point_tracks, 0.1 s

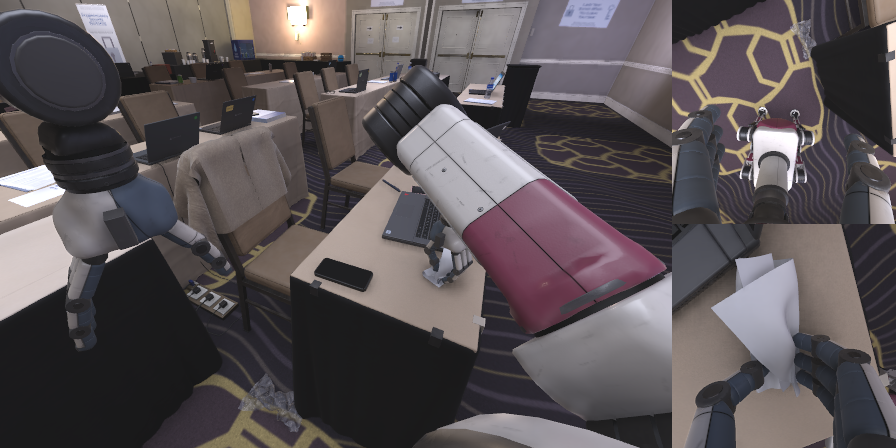R 283 121 719, 5 86 51, 63 37 -68, 21, tips 0 -20 145, 23 18 146, 0 18 146, -23 20 146. L -214 81 332, 0 83 55, 80 -33 50, 126, tips 0 76 145, 23 -74 147, 0 -74 147, -23 -74 147. Camera 521, 0 -83 -55
0: (450.2, 230.2, 0.658)
1: (435.8, 265.2, 0.733)
2: (449.8, 272.7, 0.705)
3: (0.000, -0.020, 0.145)
4: (0.023, 0.018, 0.146)
5: (0.000, 0.018, 0.146)
6: (-0.023, 0.020, 0.146)
10: (114.8, 203.3, 0.265)
11: (219.8, 264.8, 0.368)
12: (83.1, 320.4, 0.295)
13: (0.000, 0.076, 0.145)
14: (0.023, -0.074, 0.147)
15: (0.000, -0.074, 0.147)
16: (-0.023, -0.074, 0.147)

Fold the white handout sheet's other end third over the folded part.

0: (455.0, 232.0, 0.652)
1: (435.7, 264.0, 0.734)
2: (449.8, 273.0, 0.707)
3: (0.000, -0.021, 0.145)
4: (0.023, 0.016, 0.146)
5: (0.000, 0.019, 0.146)
6: (-0.023, 0.019, 0.146)
10: (115.2, 203.4, 0.265)
11: (220.0, 264.9, 0.369)
12: (83.5, 320.3, 0.295)
